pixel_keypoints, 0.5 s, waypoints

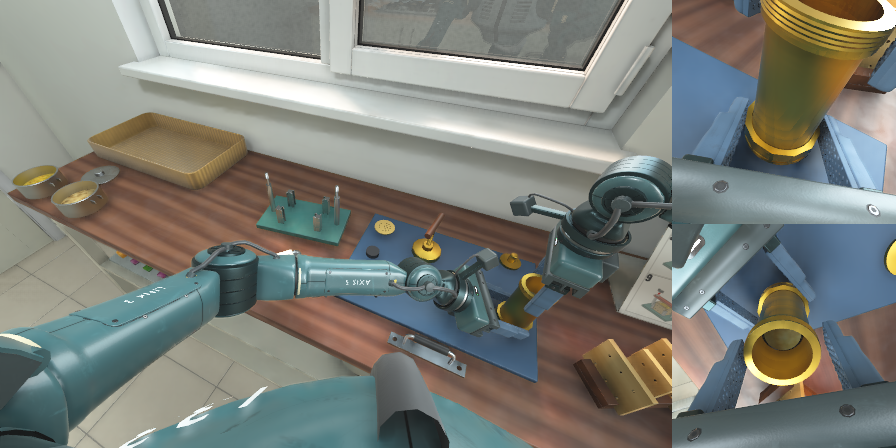R 330 110 464, -1 71 70, 55 -58 60, 64. L 324 167 520, 90 36 22, -11 70 -71, 60. Base. Camera 514, 0 -71 -70

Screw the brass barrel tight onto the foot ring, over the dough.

R743525499718633488682568507 L622604499681662506668608494 B500500500
